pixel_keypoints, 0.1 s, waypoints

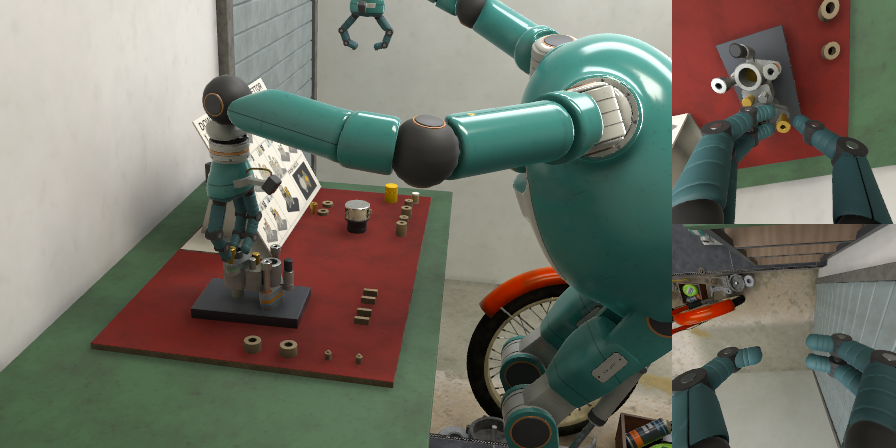R 78 -460 1902, -3 92 39, -98 -9 15, 42, tips 0 -30 129, 12 29 130, -12 29 130. L -162 36 1135, -2 92 39, -45 34 -83, 20, tips 0 19 146, 12 -18 146, -12 -18 147. Base. Camera 610, 2 -92 -39

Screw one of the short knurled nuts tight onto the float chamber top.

R530169500538240500518238500t500500500i500500500m500500500 L394424503401538505394525501t500500500i500500500m500500500 B500499500
